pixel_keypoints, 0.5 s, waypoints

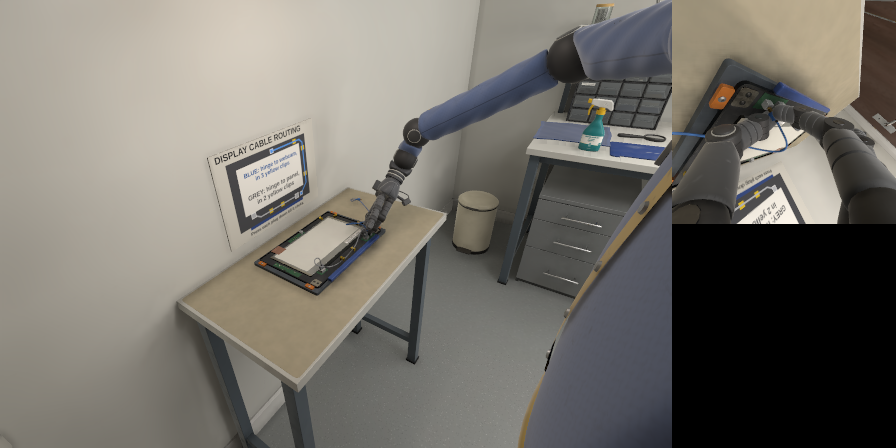R 100 13 1118, -49 87 -10, 13 -4 -99, 45, tips 0 -19 181, 15 -5 168, -15 102 174. Base. Camera 1468, -5 -85 -52

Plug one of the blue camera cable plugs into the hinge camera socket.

R551461506529505493533504507t500505498i500492496m500500500 B500500500
